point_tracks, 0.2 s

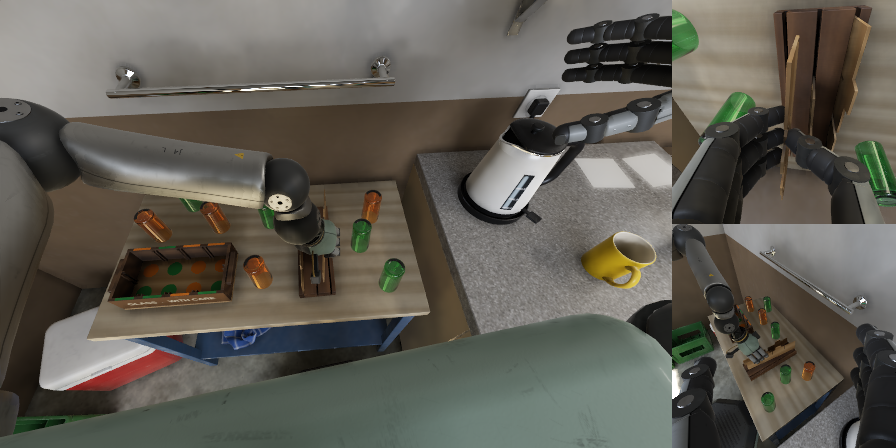R 263 -146 295, -79 -11 60, 45 -78 44, 126, tips 0 -75 145, 23 74 147, 0 74 147, -23 74 147. L -30 52 666, 14 24 96, -99 4 13, 0, tips 0 9 144, 23 -5 146, 0 -5 147, -23 -5 146. Base. Camera 708, 0 -55 -83
0: (772.2, 60.9, 0.222)
1: (573.1, 130.5, 0.262)
2: (580.8, 54.2, 0.327)
3: (0.000, -0.075, 0.145)
4: (0.023, 0.074, 0.147)
5: (0.000, 0.074, 0.147)
6: (-0.023, 0.074, 0.147)
10: (311.9, 234.2, 0.551)
11: (318.6, 244.3, 0.667)
12: (326.6, 244.0, 0.665)
13: (0.000, 0.009, 0.144)
14: (0.023, -0.005, 0.146)
15: (0.000, -0.005, 0.147)
16: (-0.023, -0.005, 0.146)
base: (0.000, 0.000, 0.000)

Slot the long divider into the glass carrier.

0: (772.4, 60.2, 0.221)
1: (572.5, 130.4, 0.262)
2: (580.5, 53.8, 0.326)
10: (290.8, 223.6, 0.518)
11: (304.1, 236.7, 0.634)
12: (312.3, 237.5, 0.630)
13: (0.000, -0.013, 0.130)
14: (0.023, 0.009, 0.140)
15: (0.000, 0.009, 0.140)
16: (-0.023, 0.007, 0.140)
base: (0.000, 0.000, 0.001)
